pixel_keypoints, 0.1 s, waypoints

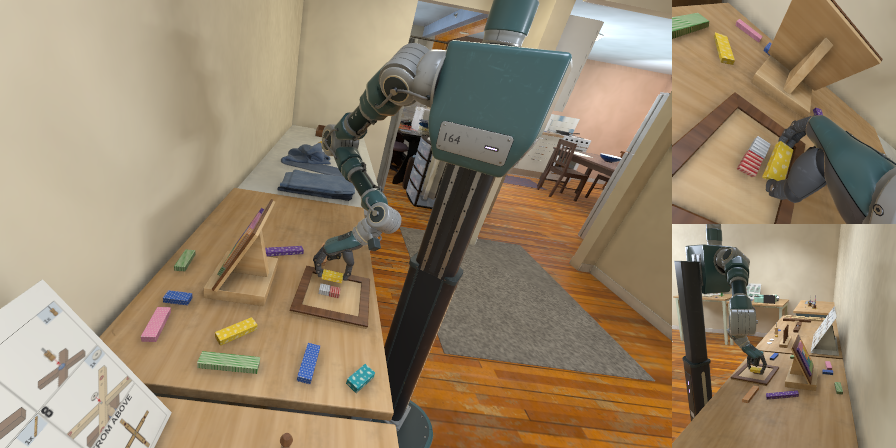R -10 142 896, -16 88 45, -98 -20 4, 55, tips 15 11 125, 24 81 125, 7 81 126, -10 43 56, -22 41 51. Base. Camera 577, 16 -88 -44

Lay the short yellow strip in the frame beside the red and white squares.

R502519500506575501486569500t500513499i499493499m499494499r501500500l501499501 B500500500
